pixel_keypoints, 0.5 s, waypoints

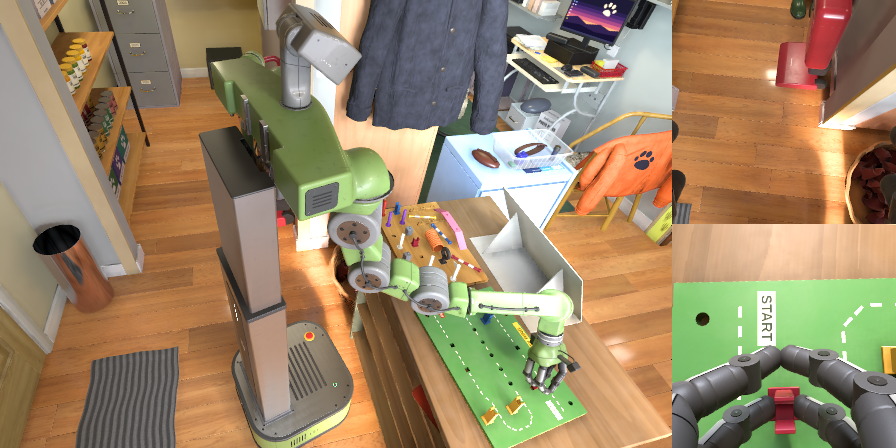R 562 436 1067, 9 93 36, -94 20 -29, 0, tips 18 -8 146, 18 5 146, -18 12 147, -18 -12 147. L -335 -455 1539, -21 28 94, 95 -18 27, 126, tips 18 74 147, 18 -74 147, -18 -74 147, -18 74 147. Base. Camera 1093, 6 -71 -70

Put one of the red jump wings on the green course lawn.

R708688509706740508700743508t500503499i500496499m500493497r500507498 L414298500433323500395328500 B500500500
